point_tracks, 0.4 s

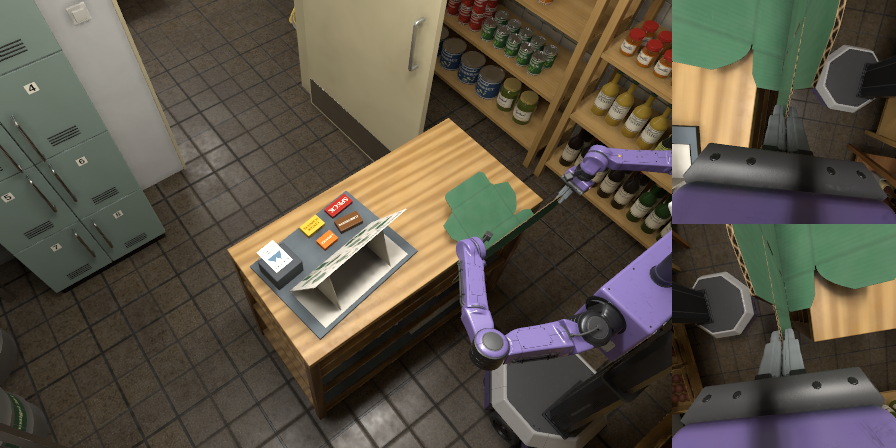R 844 -96 1941, -30 63 72, -59 -71 38, 6. L 473 140 1809, 25 27 93, 58 72 -37, 6. Base. Camera 2583, -2 -53 -85
0: (580.5, 175.2, 1.855)
1: (562.6, 199.8, 1.936)
2: (557.3, 195.0, 1.946)
10: (470.0, 255.8, 1.698)
11: (473.0, 265.9, 1.805)
12: (467.9, 260.3, 1.814)
base: (0.000, 0.000, 0.000)

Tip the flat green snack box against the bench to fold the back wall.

0: (573.1, 174.5, 1.883)
1: (556.0, 198.9, 1.964)
2: (552.0, 195.3, 1.972)
10: (463.3, 253.9, 1.728)
11: (466.7, 264.4, 1.833)
12: (462.8, 260.3, 1.841)
